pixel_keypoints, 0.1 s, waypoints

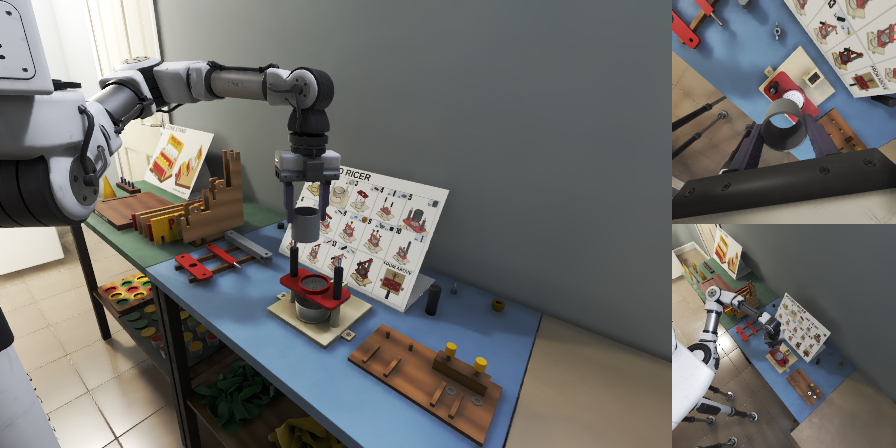R -58 -18 611, -7 92 38, 93 -8 36, 55. Base. Camera 456, 6 -92 -38

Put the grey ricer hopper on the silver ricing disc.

R480454543463541543493536536 B500500500
